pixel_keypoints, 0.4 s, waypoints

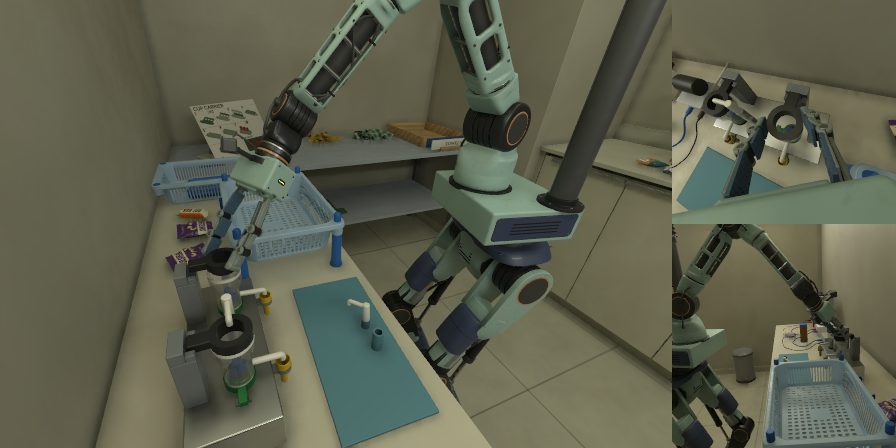R -198 49 536, -43 90 -10, -79 -32 52, 57. Base. Camera 509, 3 -87 -49

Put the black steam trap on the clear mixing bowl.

R419459511400558515378538507 B500500500
